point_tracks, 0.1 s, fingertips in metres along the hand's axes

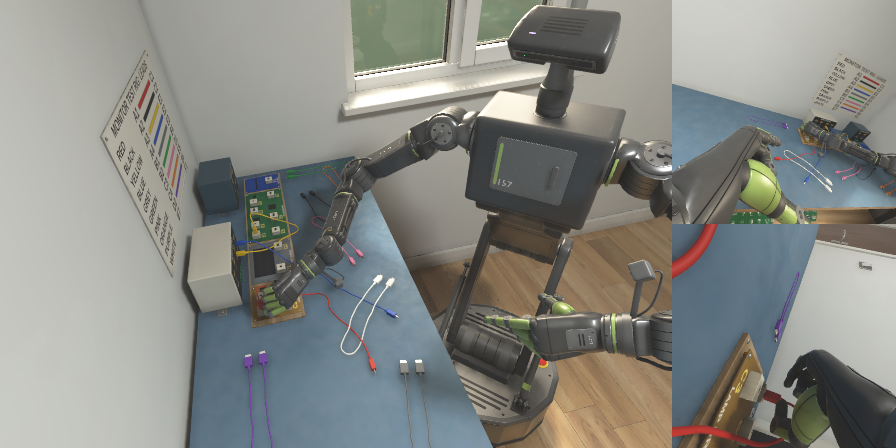R -192 210 1088, -85 33 41, -14 60 -78, 9, tips 17 30 106, 18 64 108, 6 43 74, -10 40 64, -22 40 58. L 322 152 725, -27 -12 95, 93 -30 23, 72, tips 15 12 123, 15 -106 124, 6 -43 75, -10 -40 66, -22 -39 60. Base. Camera 898, -9 -76 -65
0: (299.8, 289.7, 1.039)
1: (264.7, 297.5, 1.099)
2: (261.6, 305.7, 1.077)
3 thumb: (0.017, 0.030, 0.106)
4 index: (0.018, 0.064, 0.108)
5 middle: (0.006, 0.043, 0.074)
6 ring: (-0.010, 0.040, 0.064)
7 little: (-0.022, 0.040, 0.058)
10: (571.9, 333.8, 0.610)
11: (536.9, 299.5, 0.735)
12: (494.3, 317.2, 0.714)
13 thumb: (0.015, 0.012, 0.123)
14 index: (0.015, -0.106, 0.124)
15 middle: (0.006, -0.043, 0.075)
16 ring: (-0.010, -0.040, 0.066)
17 little: (-0.022, -0.039, 0.060)
base: (0.000, 0.000, 0.000)

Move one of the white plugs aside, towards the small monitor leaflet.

0: (300.1, 289.5, 1.039)
1: (265.1, 297.3, 1.100)
2: (262.0, 305.5, 1.077)
3 thumb: (0.017, 0.030, 0.107)
4 index: (0.017, 0.065, 0.108)
6 ring: (-0.010, 0.040, 0.066)
10: (571.8, 333.9, 0.610)
11: (536.8, 299.6, 0.735)
12: (494.2, 317.3, 0.714)
16 ring: (-0.010, -0.040, 0.067)
17 little: (-0.021, -0.040, 0.060)
